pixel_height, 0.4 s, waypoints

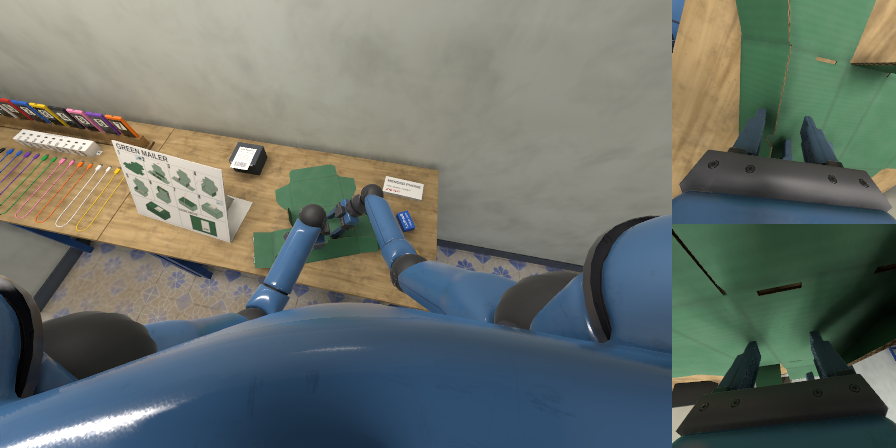R -17 858 417, -61 78 -12, 19 0 -98, 70. L -70 826 345, -2 99 11, -19 -11 98, 50. Base. Camera 879, 0 90 44, 100 0 0

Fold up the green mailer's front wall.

R330226008500499499501 L316243104501500500526 B500500500
